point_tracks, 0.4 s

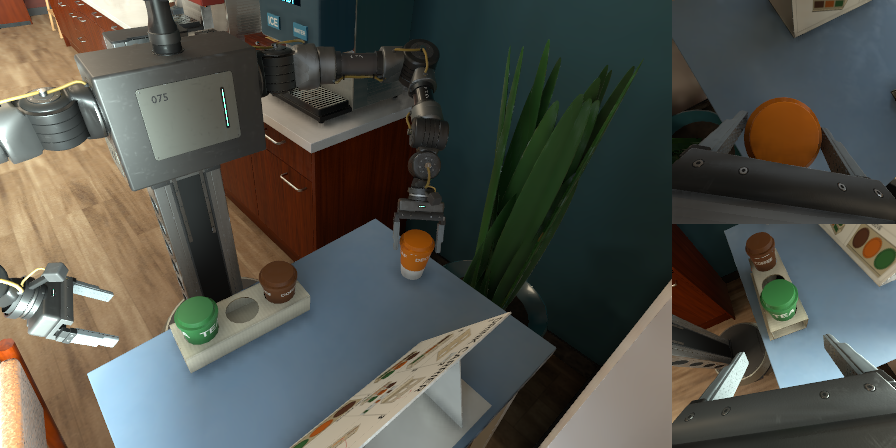R -430 175 768, 58 39 71, 45 58 -68, 105. L 209 58 1059, -6 99 15, -100 -6 5, 97. Base. Camera 819, 2 -77 -64
0: (35.4, 299.9, 0.682)
1: (103.8, 292.9, 0.811)
2: (108.6, 341.7, 0.726)
10: (419.9, 199.4, 1.041)
11: (393.2, 244.0, 1.062)
12: (438.7, 247.0, 1.056)
base: (0.000, 0.000, 0.000)

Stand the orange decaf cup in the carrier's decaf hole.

0: (35.3, 299.8, 0.682)
1: (103.7, 292.9, 0.811)
2: (108.5, 341.6, 0.726)
10: (419.9, 196.4, 1.032)
11: (394.8, 241.6, 1.052)
12: (436.9, 244.4, 1.047)
